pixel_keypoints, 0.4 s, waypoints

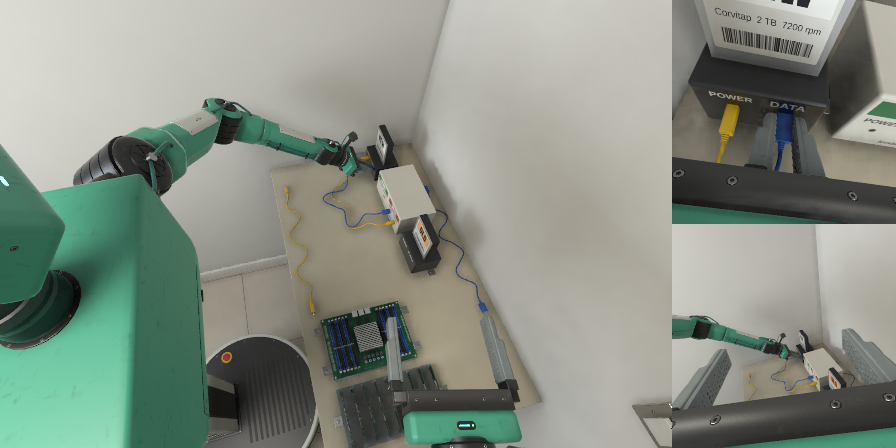R 131 131 417, -1 -81 58, 100 -1 0, 110. L 121 -218 1270, 77 14 62, 25 83 -50, 16. Base. Camera 1019, 0 -52 -85

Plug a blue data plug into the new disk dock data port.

R624824501551654500654653500 L507402501533423497528407504
